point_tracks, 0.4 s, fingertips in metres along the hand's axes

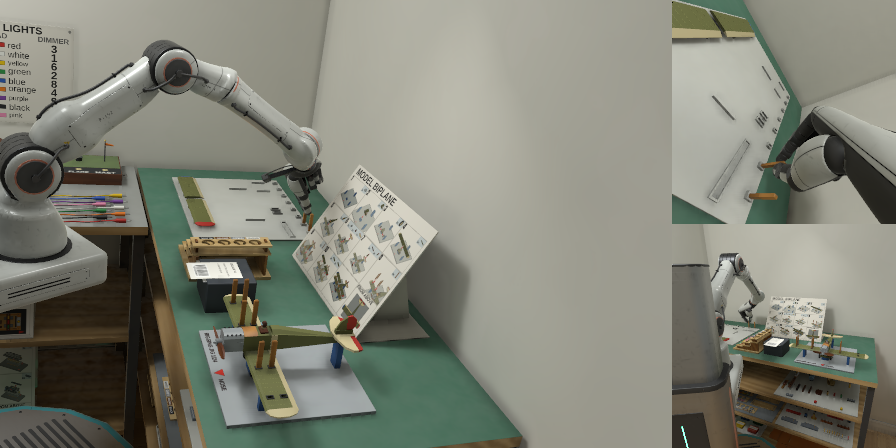R -88 -50 2007, 23 79 57, -31 -50 81, 0, tips 21 55 176, 23 75 178, 9 62 91, -14 59 81, -31 59 74. Base. Camera 793, 16 -91 -38
0: (294.2, 171.5, 1.939)
1: (305.8, 207.5, 1.999)
2: (303.9, 204.2, 2.015)
3 thumb: (0.021, 0.055, 0.176)
4 index: (0.023, 0.075, 0.178)
5 middle: (0.009, 0.062, 0.091)
6 ring: (-0.014, 0.059, 0.081)
7 little: (-0.031, 0.059, 0.074)
base: (0.000, 0.000, 0.000)

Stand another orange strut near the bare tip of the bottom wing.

0: (297.4, 150.3, 1.915)
1: (309.1, 187.5, 1.975)
2: (307.2, 184.3, 1.991)
3 thumb: (0.023, 0.071, 0.171)
4 index: (0.026, 0.058, 0.172)
5 middle: (0.009, 0.064, 0.089)
6 ring: (-0.015, 0.062, 0.079)
7 little: (-0.031, 0.060, 0.072)
